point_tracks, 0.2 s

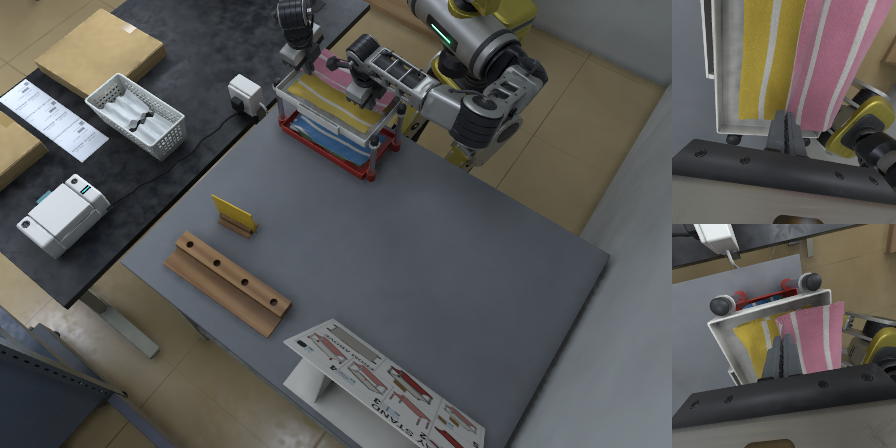R -71 -405 1351, 12 30 95, 58 -79 18, 2. L 85 -301 1299, 12 29 95, 59 -79 17, 3. Base. Camera 1236, -1 -45 -89
0: (299.1, 38.2, 1.238)
1: (305.3, 70.7, 1.349)
2: (310.3, 64.4, 1.353)
10: (365.8, 75.5, 1.185)
11: (371.6, 99.2, 1.301)
12: (366.4, 105.9, 1.297)
base: (0.000, 0.000, 0.000)

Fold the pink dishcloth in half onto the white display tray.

0: (294.9, 43.8, 1.237)
1: (302.8, 74.4, 1.350)
2: (307.3, 68.5, 1.352)
10: (361.2, 81.4, 1.184)
11: (369.0, 102.8, 1.300)
12: (363.2, 110.6, 1.296)
